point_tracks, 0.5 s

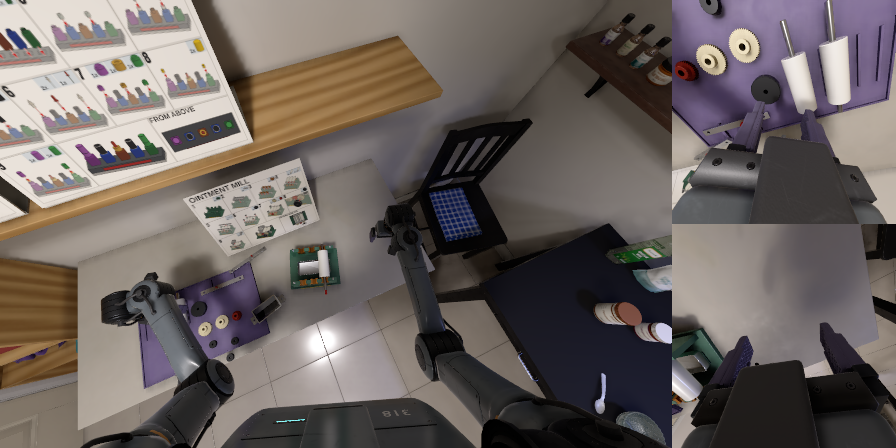R 189 51 863, 0 36 93, 100 -6 2, 94. L -559 292 776, 0 36 93, -99 -11 5, 52. Base. Camera 940, 0 -36 -93
0: (391.4, 225.4, 0.751)
1: (369.3, 237.2, 0.861)
2: (398.7, 235.5, 0.864)
10: (146.4, 306.6, 0.664)
11: (163.8, 305.8, 0.778)
12: (183.7, 308.5, 0.774)
base: (0.000, 0.000, 0.000)

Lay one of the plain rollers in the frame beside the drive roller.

0: (391.4, 225.3, 0.751)
1: (369.3, 237.2, 0.861)
2: (398.7, 235.4, 0.864)
10: (117.6, 320.9, 0.664)
11: (138.1, 323.7, 0.771)
12: (159.8, 315.3, 0.780)
